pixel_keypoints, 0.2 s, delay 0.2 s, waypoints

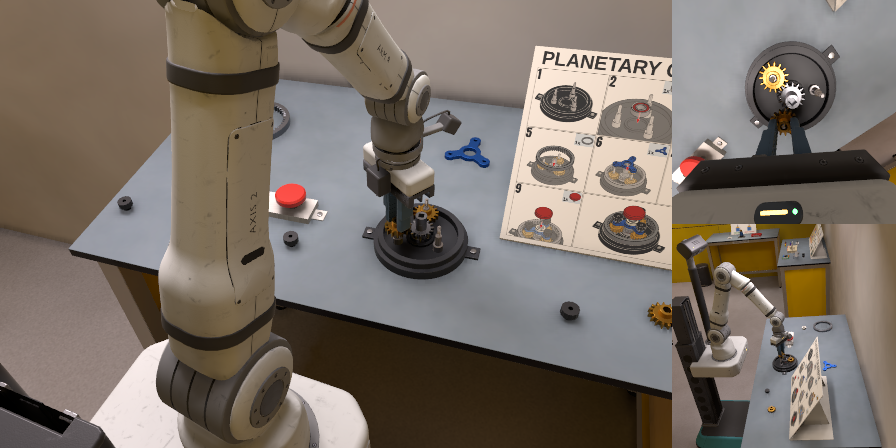R 96 -9 917, 8 71 70, 54 56 -63, 18. Camera 710, -7 -71 -70

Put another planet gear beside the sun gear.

R560411512555492507566507514
